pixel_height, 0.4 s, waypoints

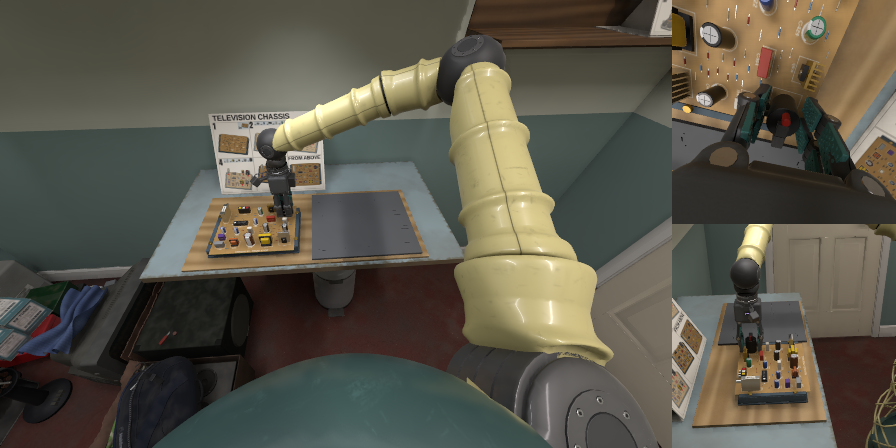R -177 562 627, 0 100 -1, -7 1 100, 43. Camera 628, 0 72 70, 100 0 0

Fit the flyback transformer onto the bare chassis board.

R283202085500500500500
